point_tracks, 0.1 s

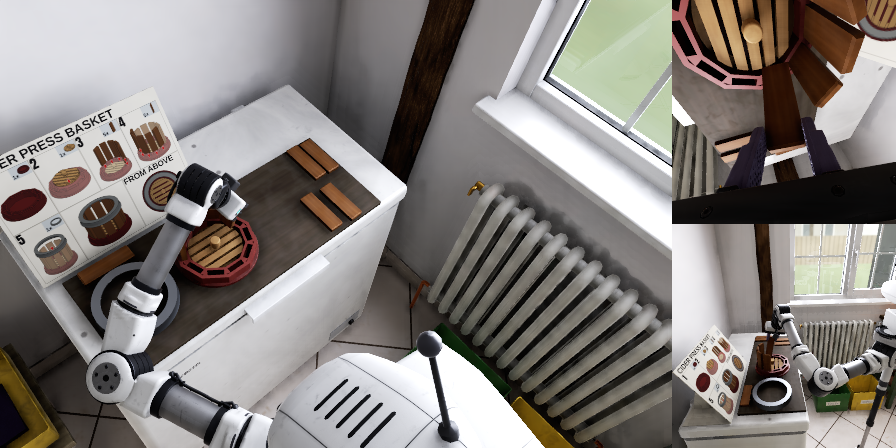R -232 -52 1220, 6 8 100, -76 -65 9, 37. Base. Camera 1167, 11 -57 -82
0: (214.5, 192.2, 1.101)
1: (239.0, 207.6, 1.218)
2: (219.9, 191.0, 1.223)
base: (0.000, 0.000, 0.000)

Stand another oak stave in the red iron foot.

0: (206.4, 190.3, 1.104)
1: (234.0, 203.1, 1.219)
2: (217.0, 192.6, 1.226)
